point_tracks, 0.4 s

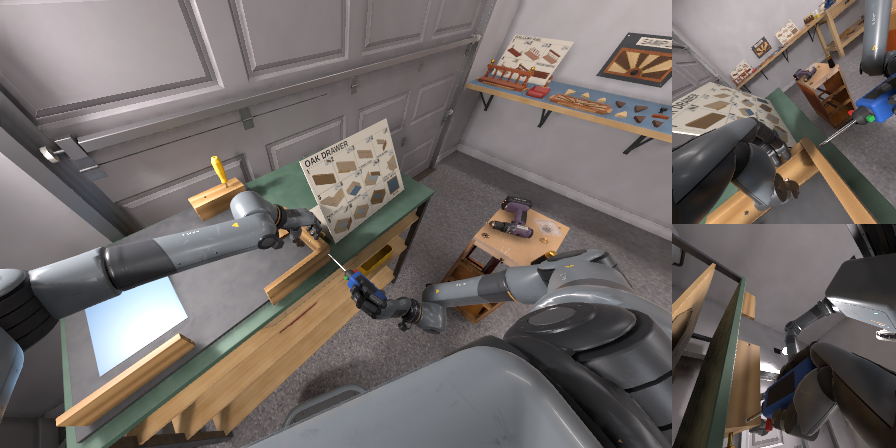R 69 184 639, -70 -58 41, -58 13 -80, 36, tips 11 20 122, 26 69 125, 6 75 125, -14 64 120. L -85 45 679, 8 63 78, -76 54 -36, 30, tips 17 -24 123, 26 -70 125, 6 -70 124, -15 -70 121. Base. Camera 636, 0 -67 -75
0: (393.3, 319.5, 0.589)
1: (364.0, 284.0, 0.661)
2: (354.3, 291.2, 0.616)
3: (0.011, 0.020, 0.122)
4: (0.026, 0.069, 0.125)
5: (0.006, 0.075, 0.125)
6: (-0.014, 0.064, 0.120)
10: (298.9, 211.5, 0.586)
11: (300.4, 242.6, 0.671)
12: (313.7, 233.2, 0.688)
13: (0.017, -0.024, 0.123)
14: (0.026, -0.070, 0.125)
15: (0.006, -0.070, 0.124)
16: (-0.015, -0.070, 0.121)
base: (0.000, 0.000, 0.000)

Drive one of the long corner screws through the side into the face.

0: (389.6, 314.5, 0.596)
1: (359.9, 280.9, 0.663)
2: (352.8, 285.6, 0.630)
3: (0.022, 0.064, 0.105)
4: (0.024, 0.043, 0.115)
5: (0.006, 0.059, 0.120)
6: (-0.014, 0.061, 0.119)
10: (300.3, 218.8, 0.609)
11: (299.9, 250.3, 0.686)
12: (314.1, 240.9, 0.707)
14: (0.026, -0.068, 0.124)
15: (0.006, -0.081, 0.129)
